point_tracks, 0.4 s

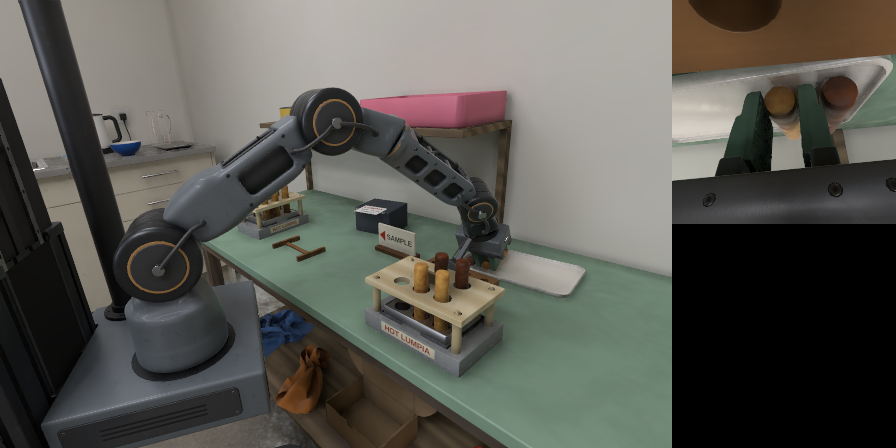R 344 80 833, 40 67 63, -73 -18 66, 23. Base. Camera 1155, -7 -94 -34
0: (478.9, 223.1, 0.757)
1: (497.0, 260.9, 0.819)
2: (478.1, 256.2, 0.847)
base: (0.000, 0.000, 0.000)

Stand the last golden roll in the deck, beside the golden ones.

0: (479.5, 210.9, 0.748)
1: (496.0, 250.8, 0.810)
2: (478.4, 246.9, 0.835)
